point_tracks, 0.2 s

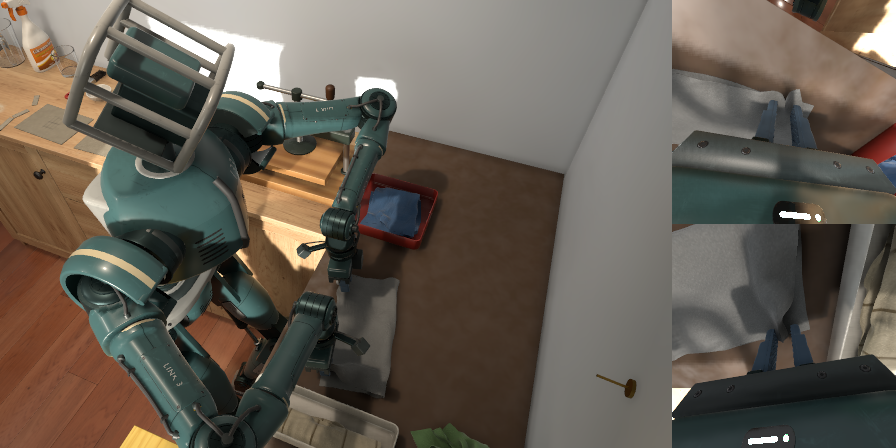R -21 295 1061, 7 67 74, -18 74 -65, 20. L 24 139 1205, 9 67 74, 18 -74 64, 20. Base. Camera 1017, 1 -66 -75
0: (319.7, 334.6, 0.972)
1: (326.9, 354.9, 1.074)
2: (323.3, 372.4, 1.048)
10: (340.8, 249.9, 1.116)
11: (346.4, 274.6, 1.218)
12: (343.6, 288.4, 1.192)
base: (0.000, 0.000, 0.000)

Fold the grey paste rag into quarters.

0: (319.7, 337.0, 0.969)
1: (327.3, 354.8, 1.074)
2: (322.8, 377.0, 1.041)
10: (341.2, 248.2, 1.119)
11: (347.2, 271.3, 1.224)
12: (343.7, 288.3, 1.192)
